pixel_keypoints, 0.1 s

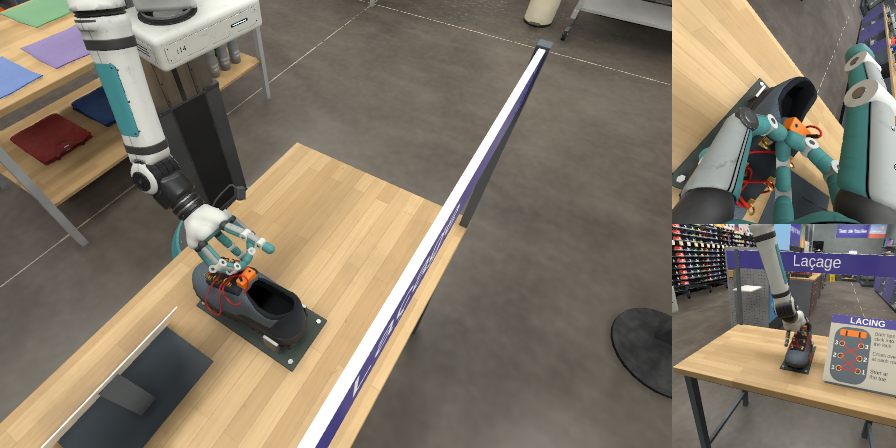R -187 87 778, 65 74 19, -61 65 -45, 1, tips 0 -8 134, 98 -32 141, 6 6 134, -7 7 134, -99 -32 140. Base. Camera 849, 0 -61 -80

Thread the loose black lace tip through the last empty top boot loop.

R369497496412557506407565509t500505496i500500500m496497497r504495496l496499496 B500500500
